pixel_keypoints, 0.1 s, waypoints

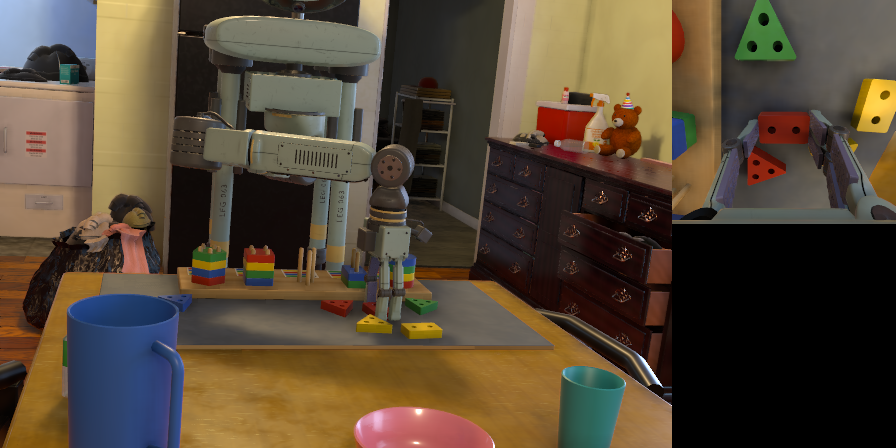R 75 141 1456, -8 98 20, 38 22 -90, 60. Base. Camera 451, 8 -98 -20

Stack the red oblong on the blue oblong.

R547487503533578500550595506 B501500500
